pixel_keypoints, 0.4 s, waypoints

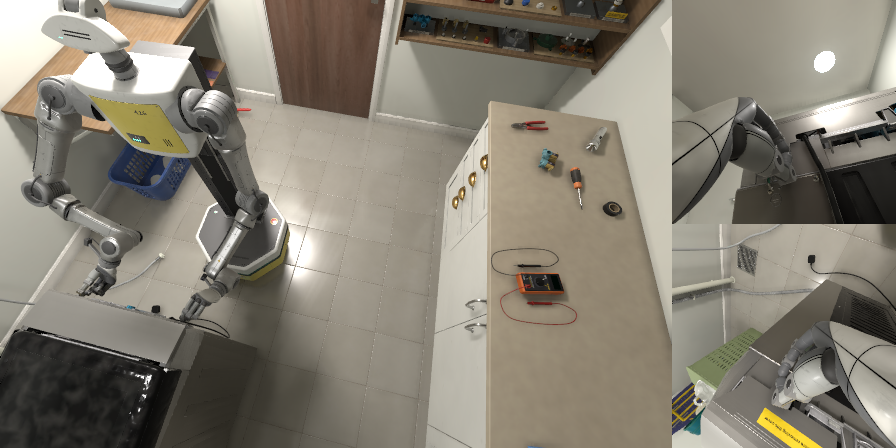R -913 259 1087, -51 76 -39, -17 36 92, 0, tips 18 42 123, 21 59 124, 7 47 76, -11 44 67. L -536 339 1053, -51 77 -38, -18 34 92, 0, tips 18 -42 123, 20 -58 124, 7 -47 76, -11 -43 68. Base. Camera 1090, 1 -44 -90

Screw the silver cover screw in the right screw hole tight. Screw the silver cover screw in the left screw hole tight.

R272563491245605500250606499t503521489i502481487m500500495r500501495 L368598490348643498345643499t503478489i504520488m500500495r500499495 B500500500
